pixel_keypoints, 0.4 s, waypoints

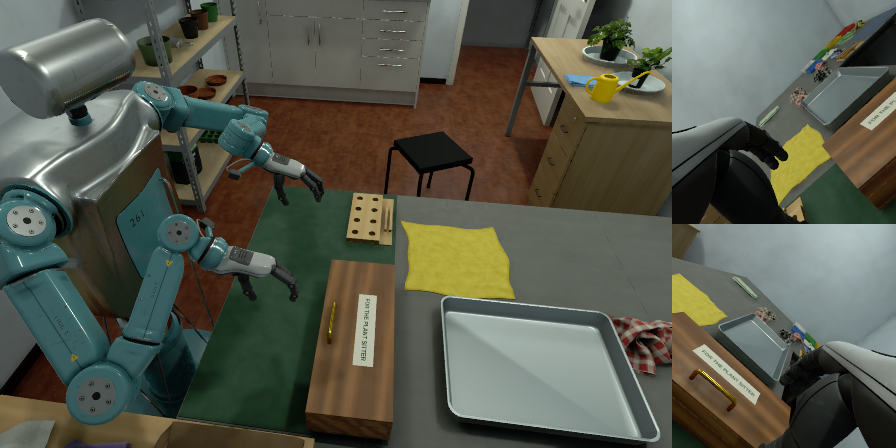R -129 141 851, 27 75 60, 95 -13 -27, 76, tips 16 1 125, 21 92 126, 4 92 126. L -89 -65 1089, 28 75 60, -95 13 28, 76, tips 15 -2 124, 21 -92 126, 4 -92 125. Base. Camera 927, 0 -75 -66

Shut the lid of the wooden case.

done
